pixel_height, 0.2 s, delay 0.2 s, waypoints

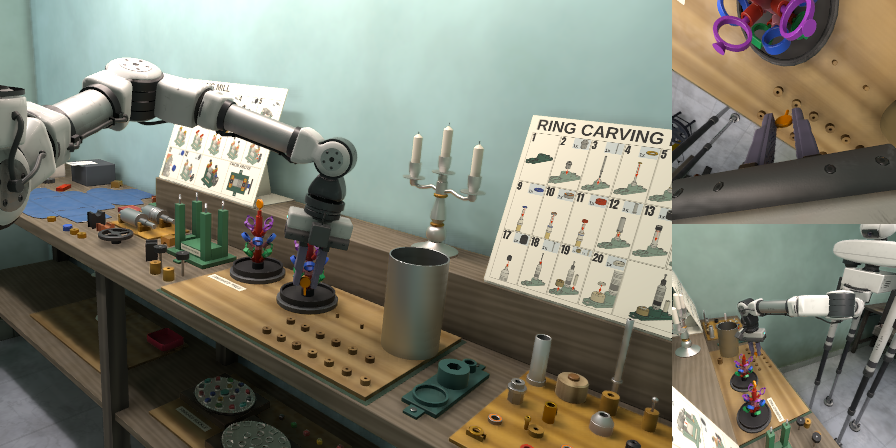R -30 363 930, -17 98 -2, 98 17 10, 20. Camera 461, 2 27 96, 100 -7 0

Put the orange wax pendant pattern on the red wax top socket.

R309227177501552500498
